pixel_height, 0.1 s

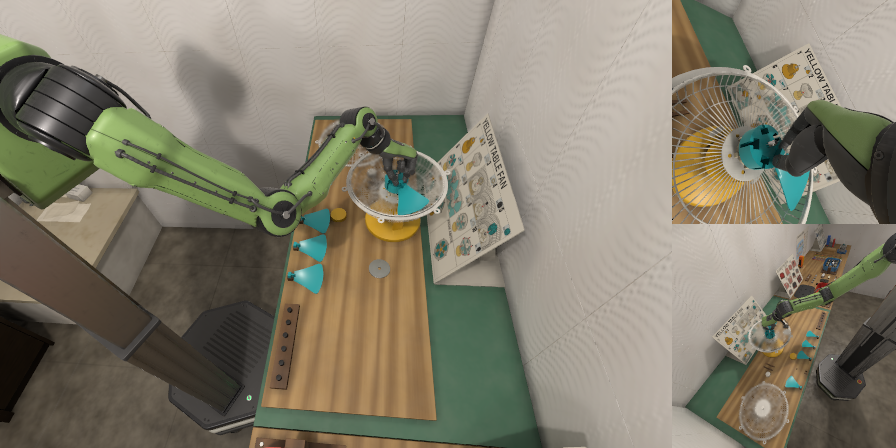R 129 675 659, 10 96 -26, 92 1 39, 3, tips 17 35 124, 16 60 126, 7 45 62, -10 44 56. Base. Camera 887, -5 79 61, 100 7 0

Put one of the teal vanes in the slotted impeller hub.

R399179212500500500503t500498499i500503499m500500500r500500500 B500500500
